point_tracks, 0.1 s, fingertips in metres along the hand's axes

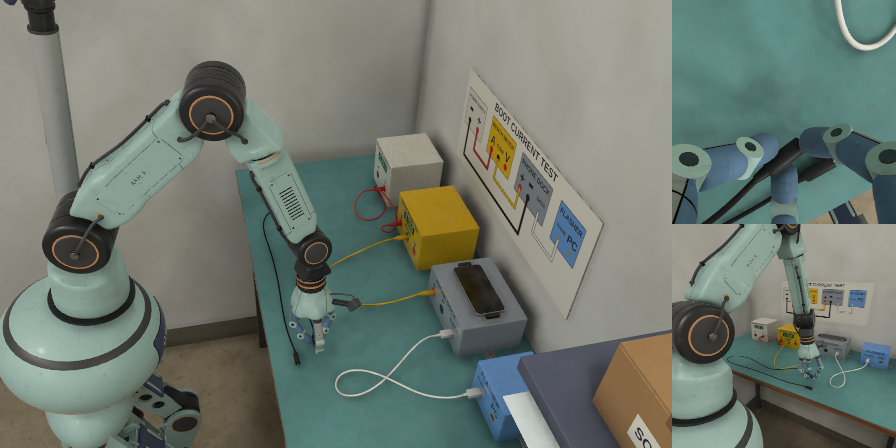R -44 250 1370, 4 84 54, -72 39 -57, 16, tips 0 -13 146, 17 10 146, -12 7 146. Base. Camera 1119, 2 -76 -65
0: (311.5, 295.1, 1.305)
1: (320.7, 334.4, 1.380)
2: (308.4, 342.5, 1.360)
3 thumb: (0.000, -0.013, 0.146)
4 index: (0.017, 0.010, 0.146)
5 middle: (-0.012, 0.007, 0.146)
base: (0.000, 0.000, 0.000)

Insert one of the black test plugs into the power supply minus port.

0: (310.0, 273.9, 1.329)
1: (320.3, 316.0, 1.396)
2: (314.1, 320.9, 1.384)
3 thumb: (0.000, -0.009, 0.144)
4 index: (0.012, 0.007, 0.144)
5 middle: (-0.006, 0.004, 0.143)
